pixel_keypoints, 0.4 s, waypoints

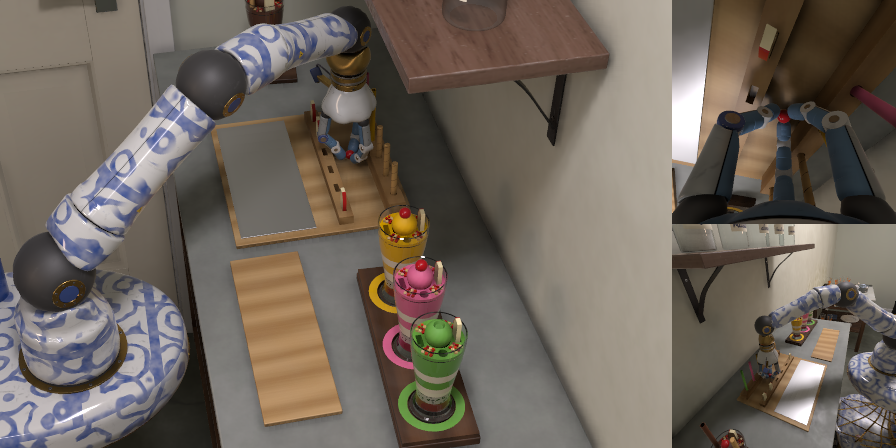R 24 -127 1918, 2 72 69, 99 -11 9, 12, tips 0 -14 147, 12 7 146, -13 7 146. Base. Camera 2053, 0 -74 -67

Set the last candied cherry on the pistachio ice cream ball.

R505306466503392468515390467t500504498i496497498m505497497 B500500500
